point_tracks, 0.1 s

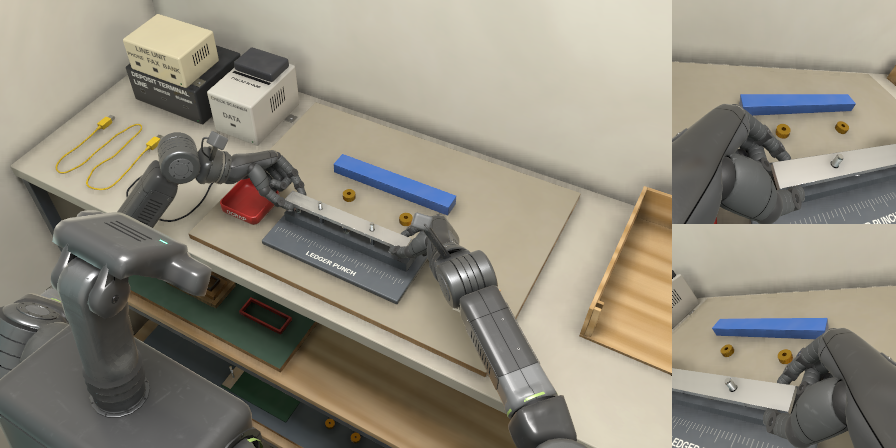R 114 31 1213, -62 16 77, 52 -65 55, 14, tips 15 26 125, 15 66 126, 7 44 74, -10 40 66, -22 39 59. L -78 -50 1301, 69 70 18, -52 65 -55, 13, tips 15 -26 125, 15 -65 126, 6 -43 74, -10 -40 66, -21 -39 59. Base. Camera 1876, -6 -67 -74
0: (452.7, 230.6, 1.121)
1: (396.3, 247.2, 1.204)
2: (405.4, 234.4, 1.223)
3: (0.015, 0.026, 0.125)
4: (0.015, 0.066, 0.126)
5: (0.007, 0.044, 0.074)
6: (-0.010, 0.040, 0.066)
7: (-0.022, 0.039, 0.059)
10: (247.2, 149.4, 1.280)
11: (288.1, 201.9, 1.292)
12: (298.1, 190.5, 1.310)
13: (0.015, -0.026, 0.125)
14: (0.015, -0.065, 0.126)
15: (0.006, -0.043, 0.074)
16: (-0.010, -0.040, 0.066)
17: (-0.021, -0.039, 0.059)
base: (0.000, 0.000, 0.000)

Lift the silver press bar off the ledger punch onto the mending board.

0: (452.5, 230.6, 1.121)
1: (398.1, 244.7, 1.208)
2: (403.5, 237.0, 1.219)
3: (0.017, 0.048, 0.117)
4: (0.019, 0.044, 0.117)
5: (0.007, 0.044, 0.071)
6: (-0.010, 0.040, 0.063)
7: (-0.021, 0.039, 0.056)
10: (247.4, 149.5, 1.280)
11: (290.2, 199.7, 1.296)
12: (296.2, 192.9, 1.307)
13: (0.017, -0.040, 0.121)
14: (0.018, -0.048, 0.120)
15: (0.006, -0.043, 0.071)
16: (-0.010, -0.040, 0.064)
17: (-0.021, -0.039, 0.057)
